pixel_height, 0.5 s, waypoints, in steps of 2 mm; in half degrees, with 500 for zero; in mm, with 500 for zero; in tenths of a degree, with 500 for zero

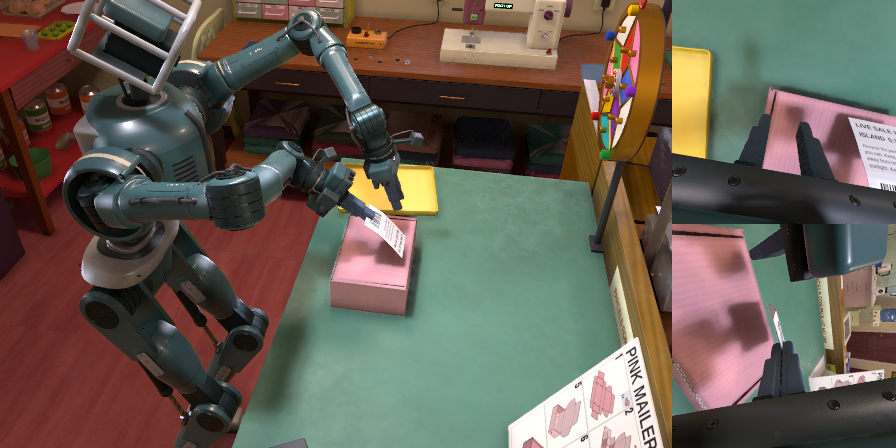R 62 806 1106, 81 57 -15, 56 -82 -10, 0. L 136 845 1218, 34 94 -5, -19 2 -98, 30. Base. Camera 1848, 0 60 80, 100 1 0

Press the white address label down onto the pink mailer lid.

R357232495500501500500 L397199501 B500500500
